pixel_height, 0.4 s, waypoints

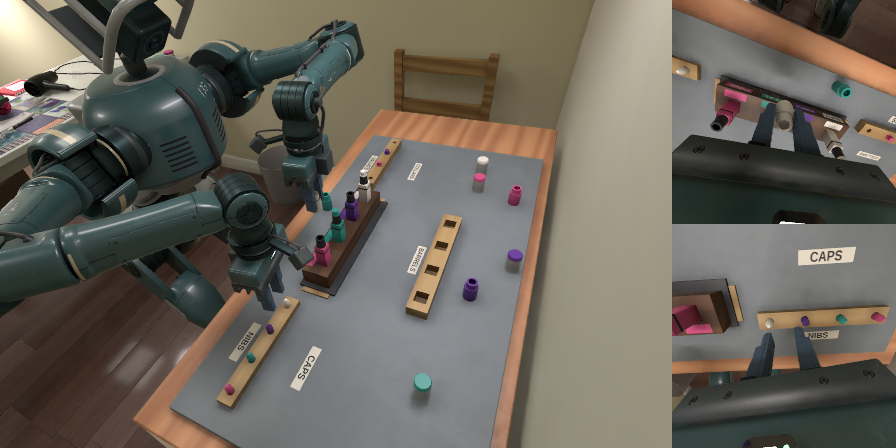R -165 521 403, -1 100 0, -28 -1 -96, 28. L -94 477 595, 0 100 1, 34 -1 94, 24. Base. Camera 604, -7 67 74, 99 11 0

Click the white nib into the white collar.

R282291066500500500500 L325182153500465500488 B500500500
